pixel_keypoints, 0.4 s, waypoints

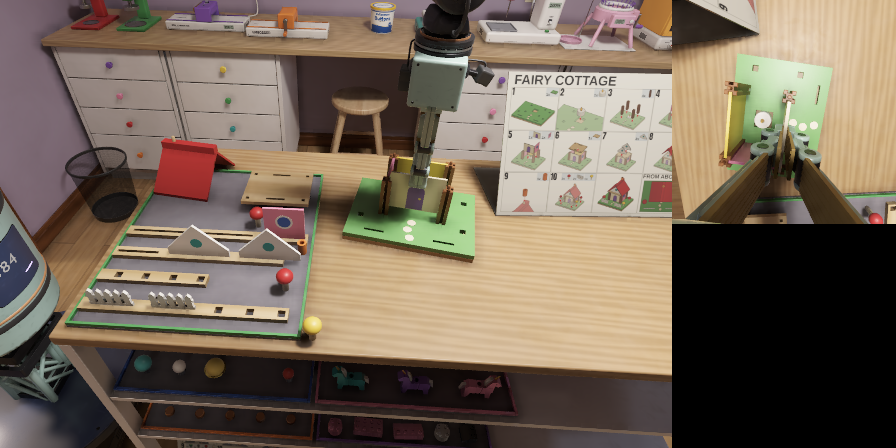R 162 -94 798, -2 75 66, -24 63 -74, 4. Camera 578, 2 -75 -66

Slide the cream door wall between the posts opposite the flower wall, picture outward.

R590359520580437515580445521
